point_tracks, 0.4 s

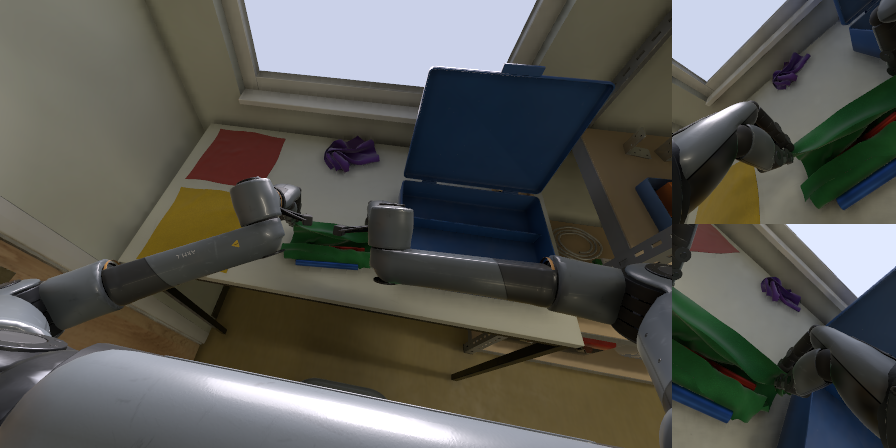R 90 22 705, 0 56 83, 14 -82 55, 0, tips 15 38 124, 24 51 125, 6 52 125, -13 48 121. L -106 -13 708, -1 56 83, -17 81 -56, 0, tips 15 -39 124, 24 -51 125, 6 -49 125, -13 -47 121. Base. Head 10 56. Camera 1475, 0 -56 -83
0: (377.7, 201.7, 0.605)
1: (371.4, 235.3, 0.700)
2: (372.0, 228.5, 0.711)
3: (0.015, 0.038, 0.124)
4: (0.024, 0.051, 0.125)
5: (0.006, 0.052, 0.125)
6: (-0.013, 0.048, 0.121)
10: (285.6, 185.0, 0.609)
11: (291.1, 220.9, 0.703)
12: (293.1, 214.4, 0.714)
13: (0.015, -0.039, 0.124)
14: (0.024, -0.051, 0.125)
15: (0.006, -0.049, 0.125)
16: (-0.013, -0.047, 0.121)
base: (0.000, 0.000, 0.000)
head: (0.173, 0.978)

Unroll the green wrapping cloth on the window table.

0: (378.5, 195.6, 0.621)
1: (372.2, 229.2, 0.715)
2: (372.7, 222.6, 0.726)
3: (0.020, 0.067, 0.112)
4: (0.023, 0.033, 0.117)
5: (0.006, 0.043, 0.121)
6: (-0.012, 0.048, 0.121)
10: (289.3, 177.8, 0.629)
11: (294.2, 213.5, 0.723)
12: (296.2, 207.3, 0.734)
13: (0.021, -0.067, 0.112)
14: (0.023, -0.034, 0.117)
15: (0.006, -0.040, 0.121)
16: (-0.012, -0.047, 0.121)
